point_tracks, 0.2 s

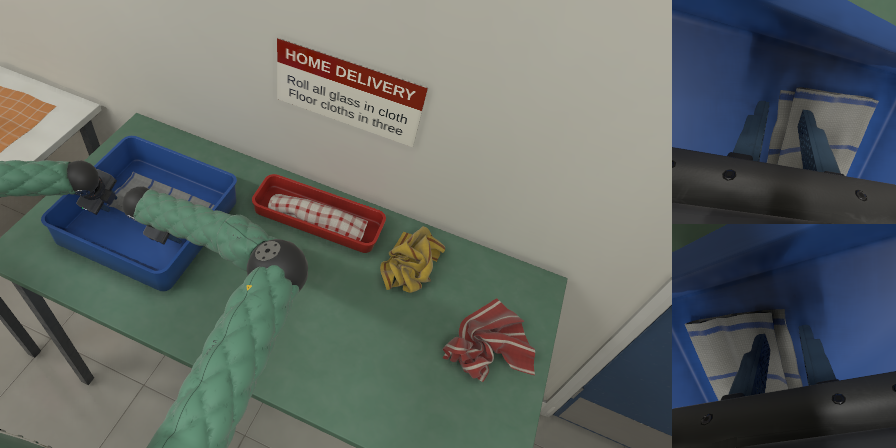R -439 27 1552, 21 36 91, -40 88 -26, 30. L -660 -63 1600, -5 26 96, 40 -88 26, 30. Camera 2140, 8 -62 -78
0: (158.0, 216.6, 1.443)
1: (183.5, 224.7, 1.558)
2: (175.0, 240.4, 1.545)
10: (92.6, 188.1, 1.485)
11: (112.5, 193.9, 1.607)
12: (103.7, 208.9, 1.594)

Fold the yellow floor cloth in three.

0: (156.8, 217.5, 1.439)
1: (182.4, 225.7, 1.554)
2: (173.9, 241.5, 1.541)
10: (91.2, 188.8, 1.480)
11: (111.3, 194.7, 1.603)
12: (102.4, 209.8, 1.589)
